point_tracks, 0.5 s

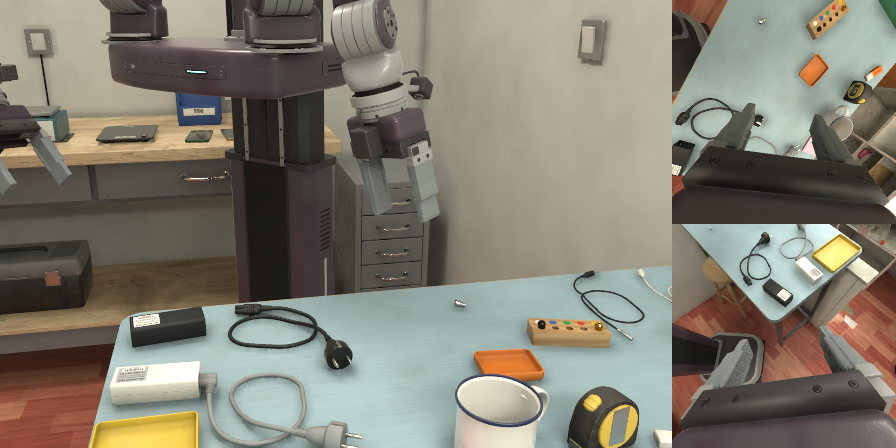R -455 -69 949, 59 81 -8, -38 19 -90, 94. L 87 -23 806, 24 92 31, 59 12 -80, 77. Camera 467, 0 -94 -33
0: (-9.6, 114.5, 0.958)
1: (63.1, 172.9, 1.001)
2: (1.4, 182.6, 0.898)
10: (382.2, 114.2, 0.768)
11: (429.6, 209.0, 0.767)
12: (377.9, 201.8, 0.845)

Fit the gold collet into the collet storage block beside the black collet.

0: (-9.3, 114.5, 0.959)
1: (63.3, 172.8, 1.001)
2: (1.6, 182.5, 0.898)
10: (454.8, 139.8, 0.810)
11: (513.0, 223.0, 0.797)
12: (472.3, 214.7, 0.888)
